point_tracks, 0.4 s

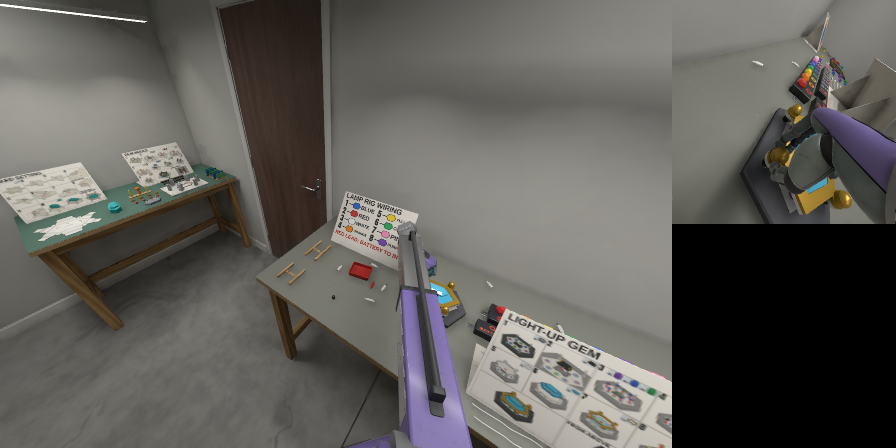R 399 221 1019, -1 82 58, 83 33 -45, 21, tips 16 30 122, 24 67 123, 5 66 123, -8 29 64, -17 30 56. Base. Camera 1703, 0 -82 -57
0: (429.3, 251.9, 0.950)
1: (418.2, 269.6, 1.029)
2: (427.4, 273.4, 1.010)
3: (0.016, 0.030, 0.122)
4: (0.024, 0.067, 0.123)
5: (0.005, 0.066, 0.123)
6: (-0.008, 0.029, 0.064)
7: (-0.017, 0.030, 0.056)
base: (0.000, 0.000, 0.000)

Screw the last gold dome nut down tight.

0: (429.0, 251.8, 0.950)
1: (417.9, 272.8, 1.012)
2: (427.3, 270.0, 1.026)
3: (0.016, 0.025, 0.122)
4: (0.024, 0.071, 0.122)
5: (0.006, 0.071, 0.122)
6: (-0.008, 0.030, 0.069)
7: (-0.017, 0.031, 0.061)
